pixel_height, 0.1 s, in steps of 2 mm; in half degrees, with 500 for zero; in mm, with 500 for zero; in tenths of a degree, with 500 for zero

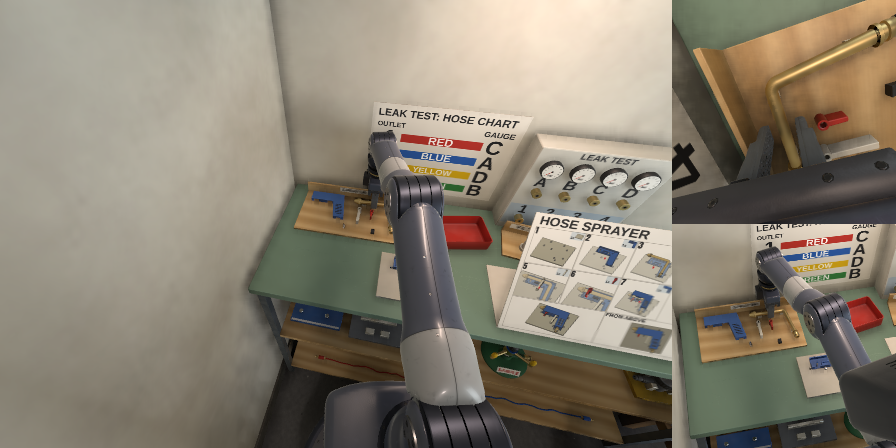R 133 675 715, 0 100 0, -20 0 -98, 28. Base. Camera 1527, 0 74 67, 100 0 0

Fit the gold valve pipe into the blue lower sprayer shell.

R374201425500500500500 B500500500
